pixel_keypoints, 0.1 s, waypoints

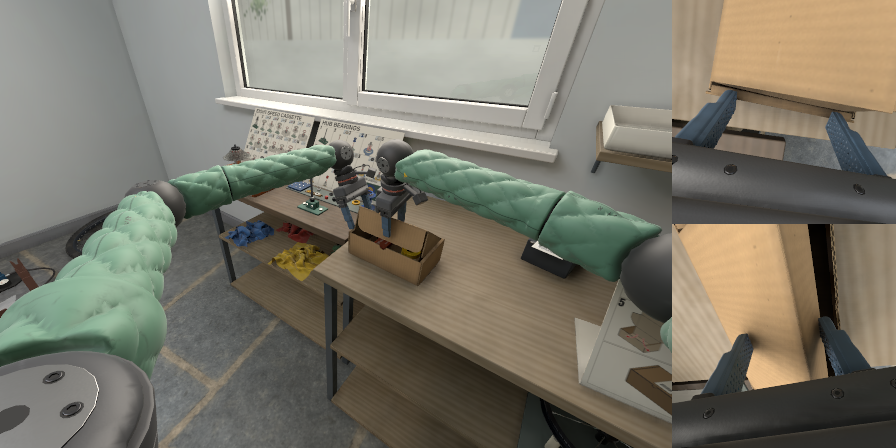R 165 3 836, 12 76 64, -63 55 -54, 67. L 79 -16 937, 33 91 24, -64 40 -65, 90. Base. Camera 1326, 0 -85 -52

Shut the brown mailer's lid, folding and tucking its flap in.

R555454500562496497548518502 L512441503513504504533484504 B500500500
